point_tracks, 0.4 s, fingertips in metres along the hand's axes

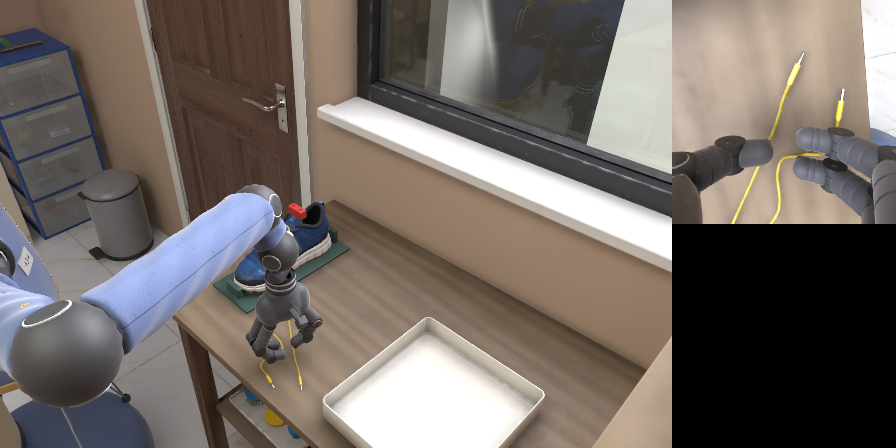R -103 262 1221, 2 81 59, -87 30 -39, 18, tips 0 -21 158, 15 20 160, -15 19 160. Base. Camera 961, -2 -81 -59
0: (282.2, 306.5, 1.150)
1: (294.3, 344.1, 1.229)
2: (278.0, 351.1, 1.214)
3 thumb: (0.000, -0.021, 0.158)
4 index: (0.015, 0.020, 0.160)
5 middle: (-0.015, 0.019, 0.160)
base: (0.000, 0.000, 0.000)

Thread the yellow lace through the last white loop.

0: (290.7, 303.2, 1.156)
1: (303.5, 343.0, 1.230)
2: (285.3, 345.5, 1.225)
5 middle: (-0.015, 0.020, 0.161)
